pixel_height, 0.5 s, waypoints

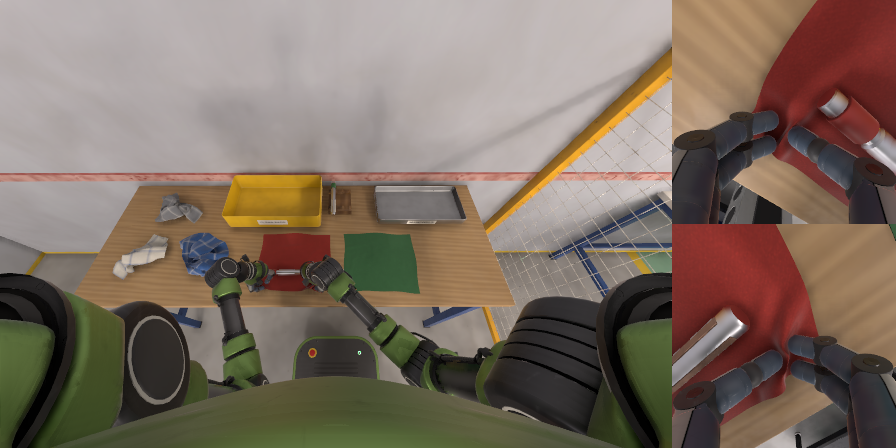R -80 867 264, 2 100 -1, 83 -2 -56, 5, tips 0 -10 141, 12 12 144, -12 12 144. L -282 867 266, -1 100 -1, 82 2 57, 8, tips 0 12 142, 12 -13 144, -12 -13 144. Base. Head 0 58. Camera 881, 0 85 53, 100 0 0

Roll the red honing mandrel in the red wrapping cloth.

R313282015500500500495t500509498i500490498m500490498 L264282014500500500492t500490498i500510498m500510498 B500500500
